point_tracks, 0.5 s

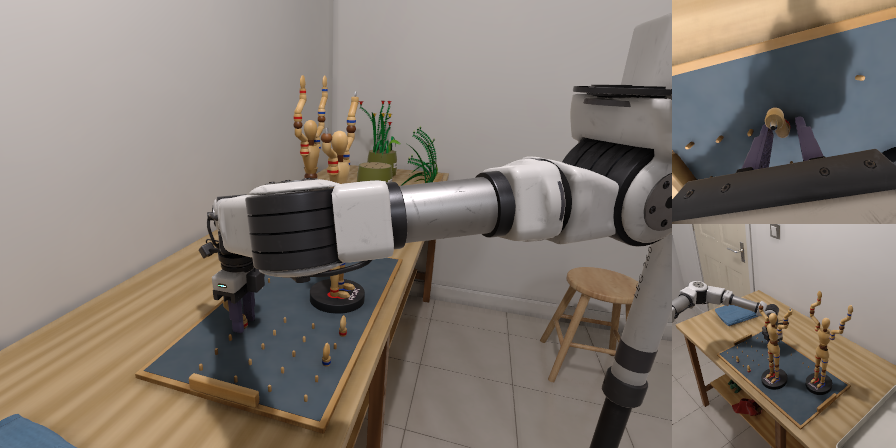R -183 191 815, 0 94 35, 32 -33 89, 32. Base. Camera 486, 1 -94 -34
0: (237.7, 264.6, 0.773)
1: (235.7, 326.4, 0.792)
2: (249.5, 312.2, 0.838)
base: (0.000, 0.000, 0.000)

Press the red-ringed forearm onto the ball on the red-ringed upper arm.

0: (237.6, 264.7, 0.772)
1: (239.8, 322.3, 0.805)
2: (245.6, 316.3, 0.824)
